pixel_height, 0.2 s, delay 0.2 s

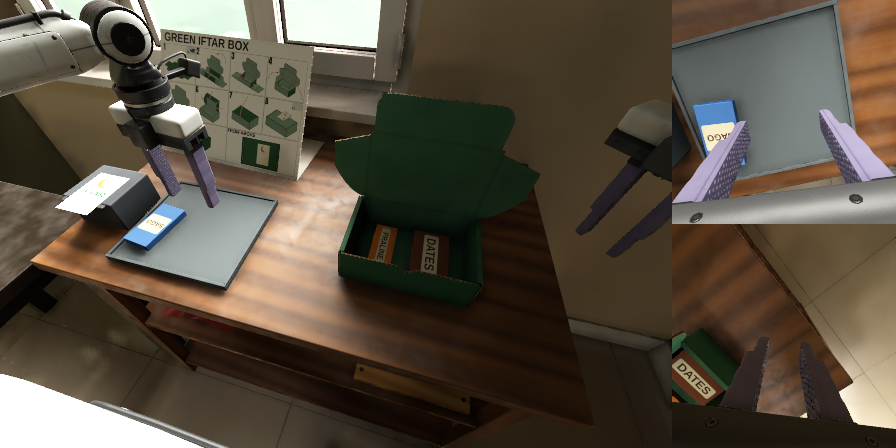R 375 317 273, -1 100 0, 46 0 -89, 34. L -267 366 420, 0 100 0, 93 0 -36, 78. Base. Head 17 47. Camera 479, 0 73 68, 100 0 0

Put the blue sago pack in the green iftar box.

R603235162 L147196097500503500500 B500500500
